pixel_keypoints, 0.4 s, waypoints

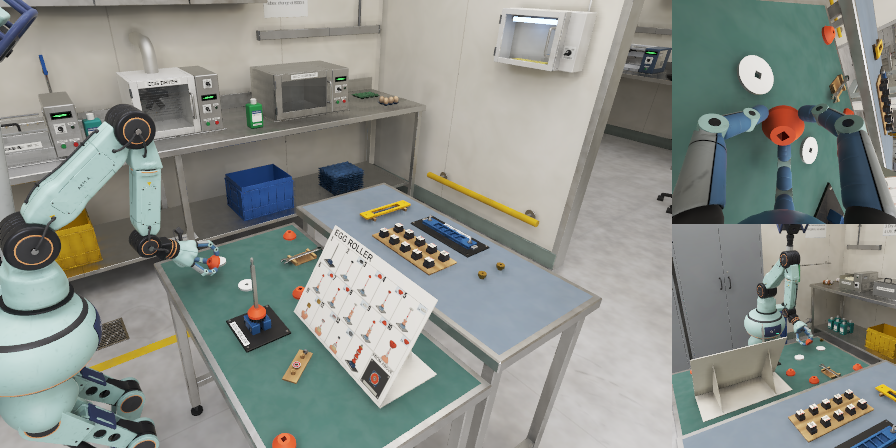R -424 124 1512, 57 28 78, 82 -11 -56, 46, tips 0 -29 147, 23 14 147, -32 19 146. Base. Camera 902, 1 -88 -48

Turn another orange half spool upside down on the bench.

R354562508385557499392555498t500506497i492496497m507494498 B500500500
